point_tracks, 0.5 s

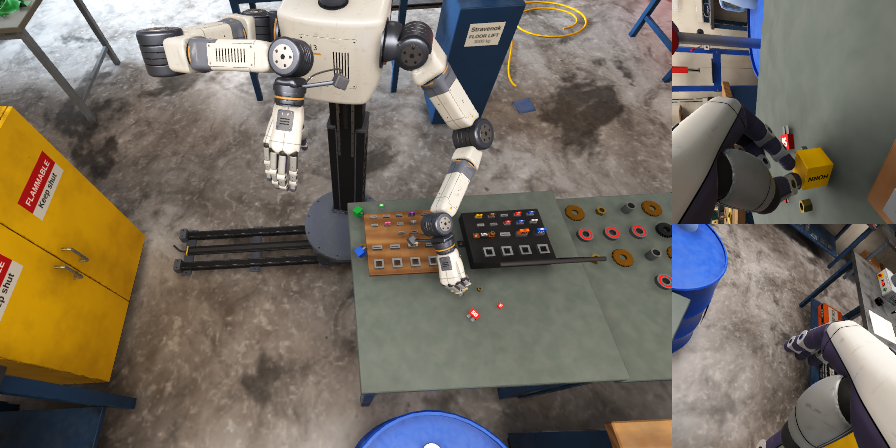R -86 -131 820, 4 50 86, -22 85 -48, 96, tips 15 -12 123, 21 106 124, 4 106 125, -13 107 122, -28 104 102. L 389 191 1142, 66 51 55, 24 -84 49, 0, tips 15 -37 124, 16 -56 125, 6 -43 74, -10 -40 66, -21 -39 59. Base. Camera 2019, -4 -50 -86
0: (288.5, 125.3, 0.716)
1: (303.2, 145.3, 0.848)
2: (289.3, 185.3, 0.792)
3: (0.015, -0.012, 0.123)
4: (0.021, 0.106, 0.124)
5: (0.004, 0.106, 0.125)
6: (-0.013, 0.107, 0.122)
7: (-0.028, 0.104, 0.102)
10: (440.3, 267.2, 1.076)
11: (459.9, 281.4, 1.147)
12: (459.4, 287.3, 1.137)
13: (0.015, -0.037, 0.124)
14: (0.016, -0.056, 0.125)
15: (0.006, -0.043, 0.074)
16: (-0.010, -0.040, 0.066)
17: (-0.021, -0.039, 0.059)
base: (0.000, 0.000, 0.000)

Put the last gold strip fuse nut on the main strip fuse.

0: (288.6, 126.2, 0.716)
1: (303.3, 146.1, 0.847)
2: (289.5, 186.2, 0.791)
10: (430.8, 264.9, 1.087)
11: (449.9, 284.3, 1.151)
12: (447.9, 289.7, 1.142)
14: (0.016, -0.058, 0.126)
15: (0.006, -0.044, 0.074)
